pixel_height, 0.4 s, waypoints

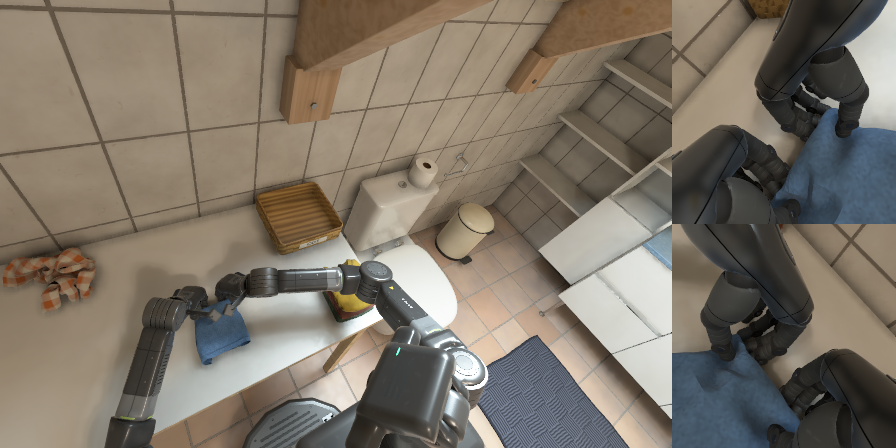R -98 975 429, 0 99 -13, -82 7 57, 8, tips 16 38 122, 21 62 125, 4 61 125, -13 57 122, -28 59 109. L -171 975 393, 10 99 -7, -3 -7 -100, 7, tips 16 -39 122, 21 -60 125, 4 -61 125, -13 -57 122, -27 -58 110. Base. Camera 994, 18 76 62, 97 -23 0

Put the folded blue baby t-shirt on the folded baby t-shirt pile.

R228301039501500500492t501506498i499494498m500498499r500500500l500501500 L199311037501500500494t500494498i500506498m500503499r500500500l500500500 B500500500
